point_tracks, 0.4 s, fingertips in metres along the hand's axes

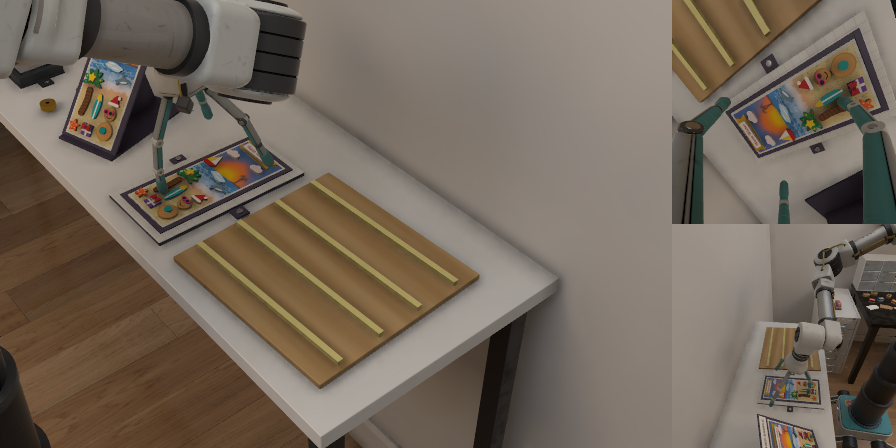R -194 -112 1489, 17 65 74, -93 -15 35, 175, tips 0 -96 200, 84 48 200, -83 48 200. Base. Camera 925, 0 -76 -65
0: (190.0, 94.4, 1.401)
1: (267.6, 159.7, 1.456)
2: (158.3, 144.5, 1.523)
3 thumb: (0.000, -0.096, 0.200)
4 index: (0.084, 0.048, 0.200)
5 middle: (-0.083, 0.048, 0.200)
base: (0.000, 0.000, 0.000)

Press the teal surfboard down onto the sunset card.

0: (193.3, 94.4, 1.401)
1: (270.8, 159.6, 1.455)
2: (161.3, 144.5, 1.523)
5 middle: (-0.084, 0.048, 0.199)
